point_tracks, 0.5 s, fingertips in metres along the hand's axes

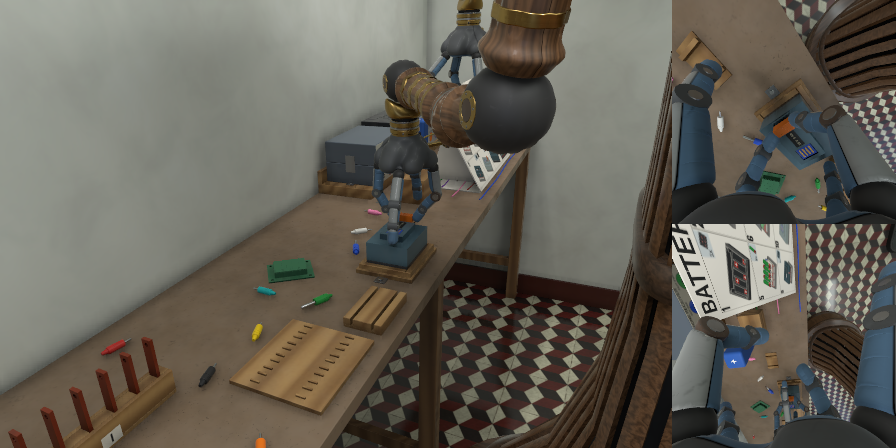R 340 -333 1356, 5 92 38, 18 37 -91, 63, tips 0 -42 173, 143 0 160, 0 41 173, -145 0 159. L 153 -22 1119, 7 91 42, 94 8 -34, 25, tips 0 23 178, 116 0 177, 0 -22 177, -116 0 177. Base. Camera 513, -5 -92 -39
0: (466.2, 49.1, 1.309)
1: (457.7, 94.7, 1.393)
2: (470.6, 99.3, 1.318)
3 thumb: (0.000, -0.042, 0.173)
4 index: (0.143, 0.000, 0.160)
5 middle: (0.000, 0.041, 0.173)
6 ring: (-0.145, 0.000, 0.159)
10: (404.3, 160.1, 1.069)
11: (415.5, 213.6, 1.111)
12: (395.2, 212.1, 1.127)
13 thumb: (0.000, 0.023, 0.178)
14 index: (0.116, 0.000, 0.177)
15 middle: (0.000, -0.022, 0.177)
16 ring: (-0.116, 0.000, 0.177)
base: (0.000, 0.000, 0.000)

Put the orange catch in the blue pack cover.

0: (466.2, 49.1, 1.310)
1: (457.6, 94.7, 1.394)
2: (470.6, 99.3, 1.317)
4 index: (0.146, 0.000, 0.157)
5 middle: (0.000, 0.042, 0.173)
6 ring: (-0.146, 0.000, 0.157)
10: (403.8, 163.2, 1.072)
11: (411.7, 216.2, 1.117)
12: (398.0, 215.1, 1.127)
13 thumb: (0.000, 0.013, 0.173)
14 index: (0.115, 0.000, 0.177)
15 middle: (0.000, -0.007, 0.169)
